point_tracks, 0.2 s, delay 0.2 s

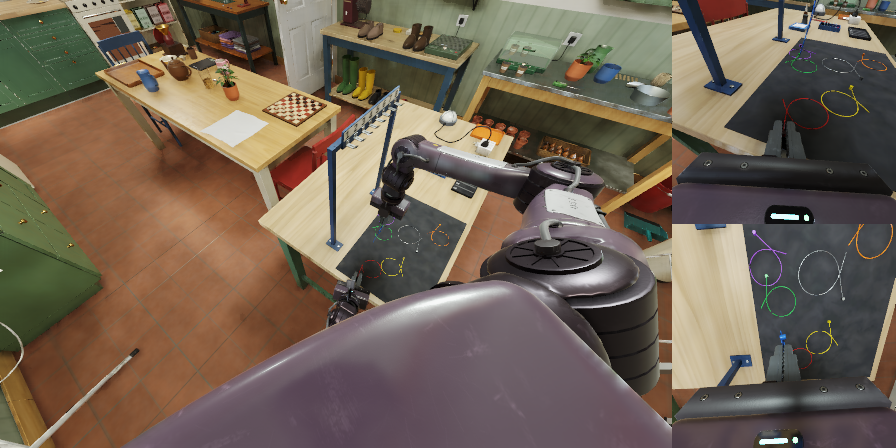R 166 -10 777, 0 56 83, 82 48 -32, 1. L 78 190 811, 29 -42 86, 94 27 -19, 6. Base. Camera 792, 0 -57 -82
0: (390.2, 197.4, 0.677)
1: (380.3, 218.7, 0.780)
2: (385.6, 221.5, 0.773)
10: (348.7, 298.9, 0.708)
11: (360.0, 276.5, 0.809)
12: (353.2, 274.3, 0.814)
base: (0.000, 0.000, 0.000)

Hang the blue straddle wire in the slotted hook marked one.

0: (400.9, 184.3, 0.597)
1: (387.3, 210.6, 0.698)
2: (395.1, 211.2, 0.697)
10: (348.7, 299.0, 0.708)
11: (361.8, 277.2, 0.808)
12: (351.2, 273.7, 0.815)
